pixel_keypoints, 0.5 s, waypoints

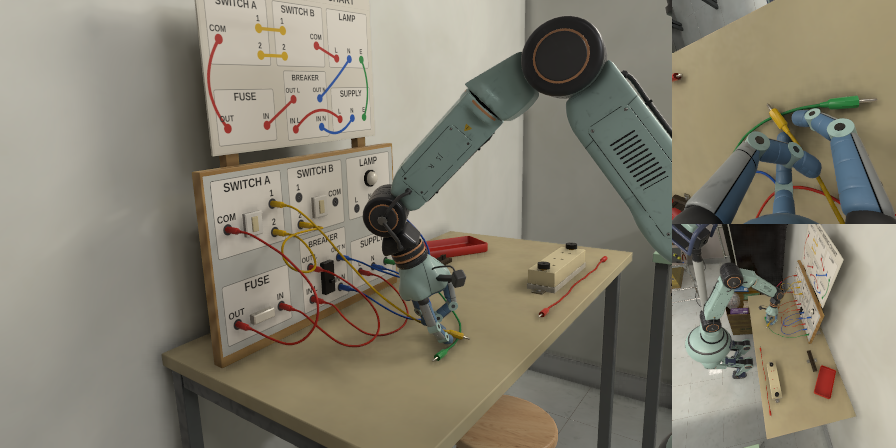R 203 191 950, 46 85 24, -88 48 0, 29, tips 0 29 102, 17 10 147, -16 9 147. Base. Camera 425, -6 -98 -21

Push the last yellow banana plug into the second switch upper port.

R580573499619646499599663499t500499499i500500500m500500500 B500500500
